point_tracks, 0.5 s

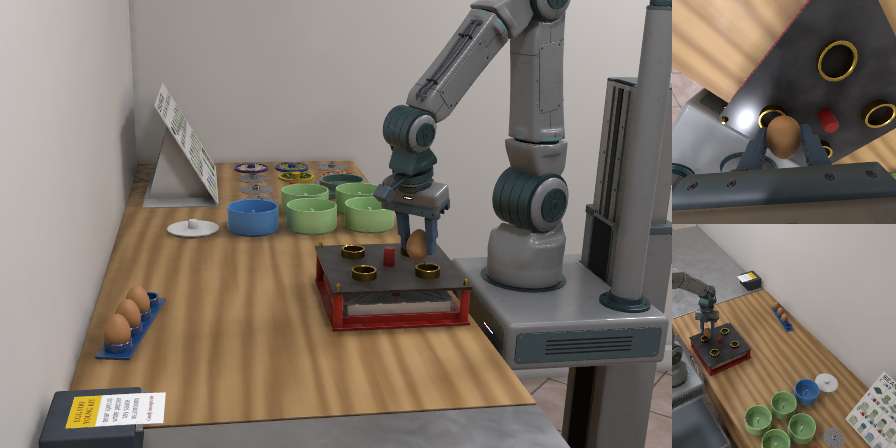R 147 36 1499, 12 86 50, -83 -19 52, 41. Base. Camera 609, 2 -95 -30
0: (412.9, 183.5, 1.440)
1: (432.8, 246.5, 1.484)
2: (402.7, 239.7, 1.515)
base: (0.000, 0.000, 0.000)

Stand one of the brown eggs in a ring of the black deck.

0: (421.8, 188.5, 1.442)
1: (441.8, 251.2, 1.485)
2: (413.2, 244.3, 1.517)
